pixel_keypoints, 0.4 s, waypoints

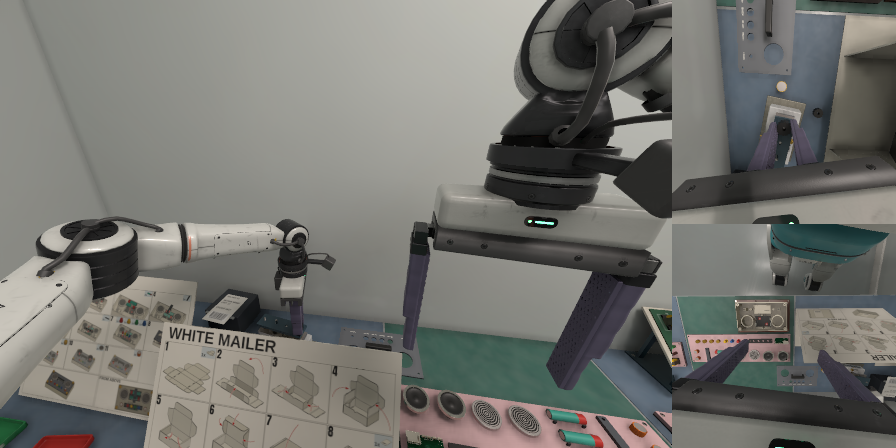R 149 130 240, 0 92 38, -95 -12 28, 128. L -99 264 608, 0 93 38, 4 38 -93, 25. Base. Camera 1390, 0 -93 -38

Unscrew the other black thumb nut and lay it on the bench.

R676533499 L459592500465652525460646476 B500500500
